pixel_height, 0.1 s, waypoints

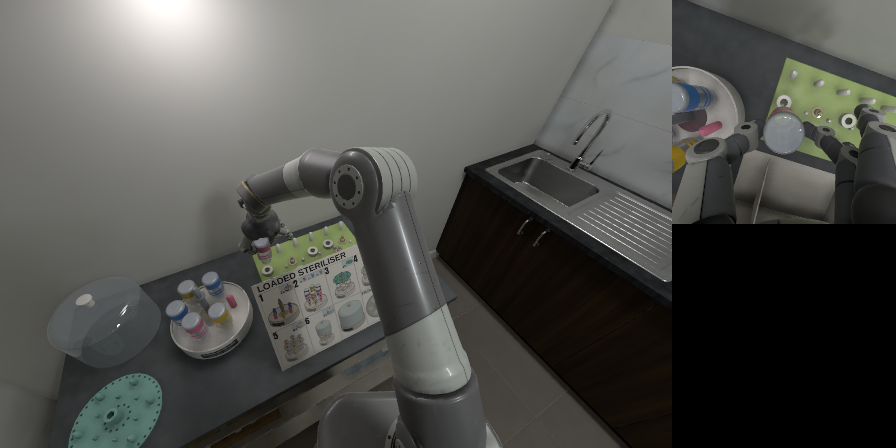R -252 696 606, -18 96 20, 73 -1 68, 44, tips 0 -35 176, 30 100 174, 0 32 178, -30 96 176. Base. Camera 906, 0 70 71, 100 0 0

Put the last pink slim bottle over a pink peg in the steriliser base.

R249261226499500500485t500509497i500498501m500486496r500498501 B500500500
